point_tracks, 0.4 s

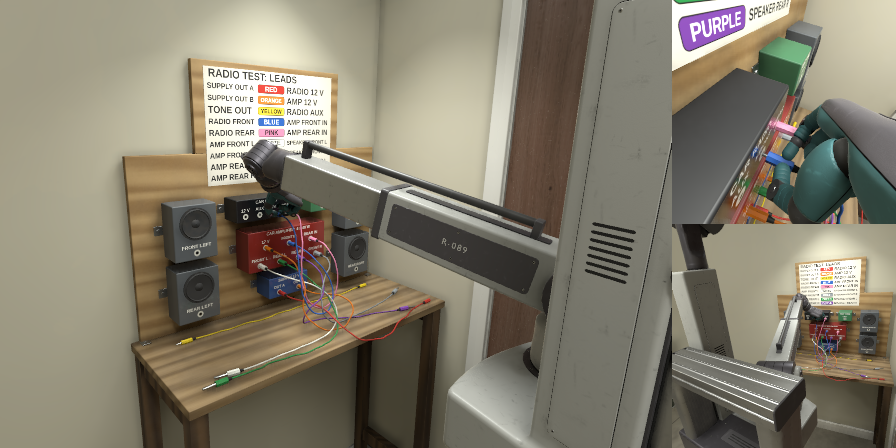R -160 -19 1207, -31 79 53, 75 -14 65, 0, tips 18 38 105, 19 57 103, 7 32 70, -8 29 64, -17 31 56. Base. Camera 1419, 2 -97 -24
0: (288.0, 179.5, 1.144)
1: (273.7, 216.7, 1.201)
2: (279.8, 215.7, 1.214)
3: (0.018, 0.038, 0.105)
4: (0.019, 0.057, 0.103)
5: (0.007, 0.032, 0.070)
6: (-0.008, 0.029, 0.064)
7: (-0.017, 0.031, 0.056)
base: (0.000, 0.000, 0.000)

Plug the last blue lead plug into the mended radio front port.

0: (287.1, 179.6, 1.148)
1: (272.9, 216.6, 1.205)
2: (279.0, 215.7, 1.218)
3: (0.022, 0.066, 0.078)
4: (0.025, 0.034, 0.083)
6: (-0.008, 0.029, 0.063)
7: (-0.016, 0.031, 0.056)
